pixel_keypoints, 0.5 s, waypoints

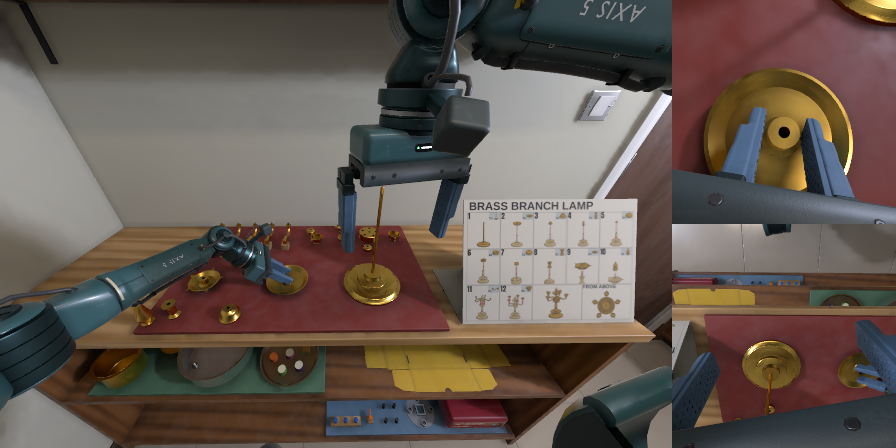R 72 11 274, 0 85 52, -97 13 -21, 110. L -140 146 637, 65 50 57, 32 50 -81, 30. Base. Head -14 31. Camera 495, 0 -85 -52

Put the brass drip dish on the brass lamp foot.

L413545492450575513449568475 E501501
